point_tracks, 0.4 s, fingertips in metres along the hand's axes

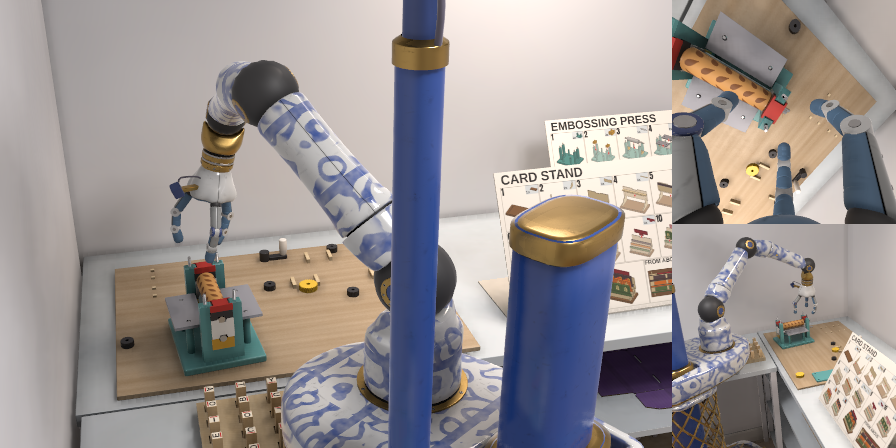R -251 30 1707, -23 90 37, -36 -43 83, 84, tips 0 -64 146, 37 21 151, -37 21 151. Base. Camera 935, -1 -91 -43
0: (212.4, 180.1, 1.663)
1: (207.5, 251.5, 1.664)
2: (194.6, 226.8, 1.750)
3 thumb: (0.000, -0.064, 0.146)
4 index: (0.037, 0.021, 0.151)
5 middle: (-0.037, 0.021, 0.151)
base: (0.000, 0.000, 0.000)

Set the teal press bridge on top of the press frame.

0: (215.0, 178.9, 1.663)
1: (211.7, 254.4, 1.650)
2: (196.5, 222.2, 1.765)
3 thumb: (0.000, -0.066, 0.146)
4 index: (0.058, 0.033, 0.147)
5 middle: (-0.058, 0.033, 0.147)
